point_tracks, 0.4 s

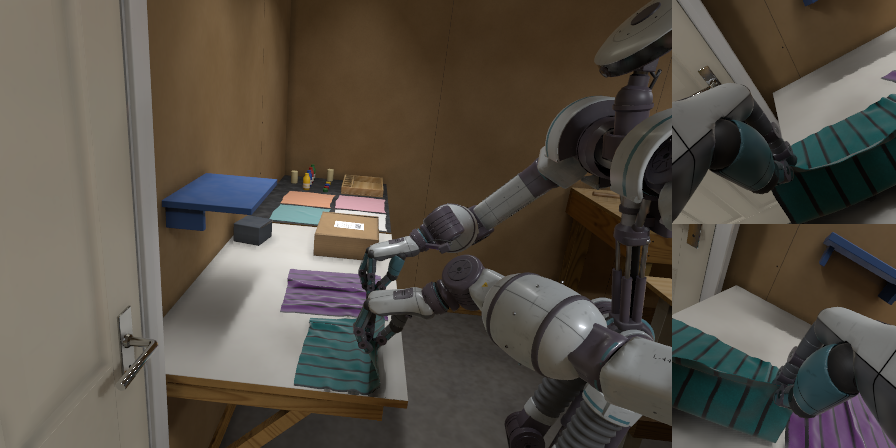R 95 174 1244, -34 92 20, -94 -34 -3, 0, tips 20 49 153, 29 62 155, 7 61 155. L 76 251 1009, -33 84 42, 94 34 4, 0, tips 19 -49 153, 30 -63 155, 5 -61 153. Base. Camera 1509, 7 -95 -32
0: (387.4, 247.5, 1.220)
1: (374.7, 290.1, 1.244)
2: (367.5, 287.6, 1.243)
3: (0.020, 0.049, 0.153)
4: (0.029, 0.062, 0.155)
5: (0.007, 0.061, 0.155)
10: (391.5, 296.6, 0.958)
11: (374.8, 341.7, 1.010)
12: (366.0, 338.7, 1.009)
13: (0.019, -0.049, 0.153)
14: (0.030, -0.063, 0.155)
15: (0.005, -0.061, 0.153)
base: (0.000, 0.000, 0.000)

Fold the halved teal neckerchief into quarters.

0: (360.8, 246.4, 1.224)
1: (360.2, 290.6, 1.247)
2: (352.6, 289.8, 1.248)
3: (0.025, 0.080, 0.140)
4: (0.029, 0.040, 0.145)
5: (0.007, 0.051, 0.149)
10: (357.4, 294.4, 0.963)
11: (357.0, 341.7, 1.014)
12: (347.6, 340.7, 1.015)
13: (0.025, -0.080, 0.141)
14: (0.028, -0.040, 0.145)
15: (0.006, -0.055, 0.149)
